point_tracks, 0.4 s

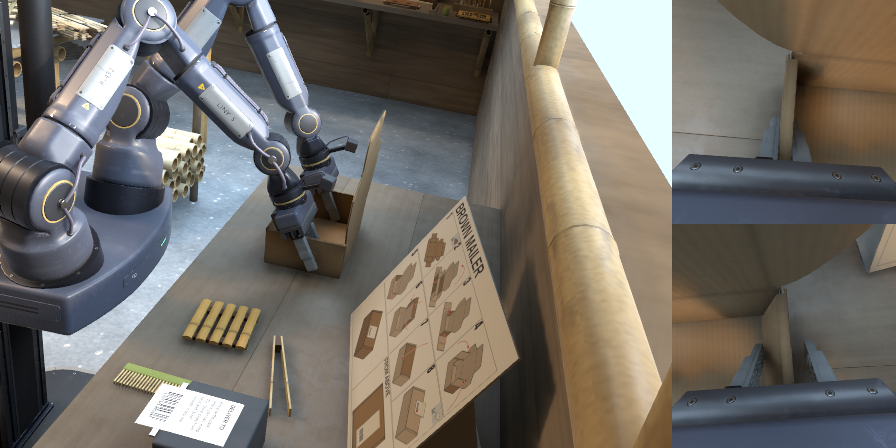R -43 65 1314, 34 87 35, -20 43 -88, 48. L -2 -23 1524, 31 88 35, -20 42 -88, 9. Base. Camera 691, 13 -88 -45
0: (291.1, 202.2, 1.271)
1: (317.0, 248.1, 1.344)
2: (309.0, 264.8, 1.284)
10: (317.1, 164.7, 1.482)
11: (332.9, 215.4, 1.512)
12: (335.5, 210.2, 1.537)
base: (0.000, 0.000, 0.000)

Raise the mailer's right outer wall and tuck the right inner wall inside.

0: (290.6, 202.8, 1.269)
1: (314.6, 253.6, 1.323)
2: (311.2, 260.5, 1.298)
10: (316.8, 165.1, 1.483)
11: (333.2, 215.5, 1.514)
12: (335.5, 210.6, 1.537)
